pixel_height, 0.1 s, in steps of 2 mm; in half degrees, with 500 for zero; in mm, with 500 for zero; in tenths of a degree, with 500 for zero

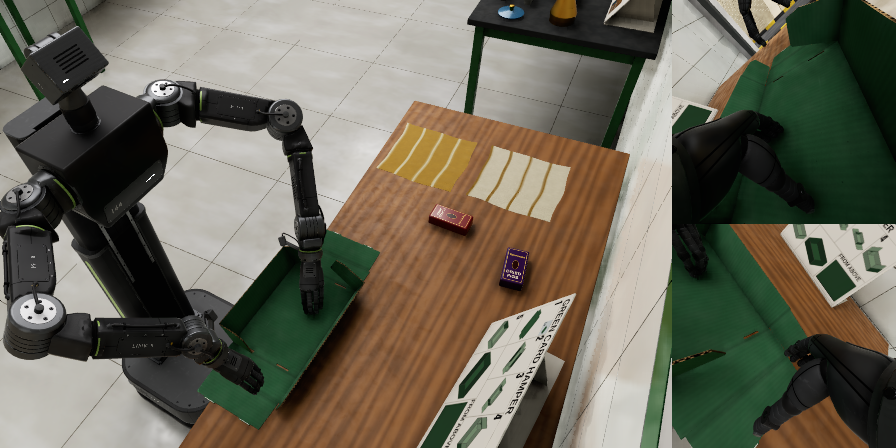R -307 1187 584, -21 97 10, 95 22 -22, 81, tips 13 -10 103, 18 90 104, 4 90 105, -10 90 102, -24 88 86. L -159 1261 847, 0 100 0, 3 0 100, 81, tips 12 11 103, 18 -89 104, 3 -90 104, -10 -90 102, -23 -87 87. Base. Camera 2075, -5 75 66, 100 7 0

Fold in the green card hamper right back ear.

R261381448506514515500t500500500i500500500m500500500r500500500l499501500 L308295404503500500500i500500500m498496500r500500500l500499499 B500500500
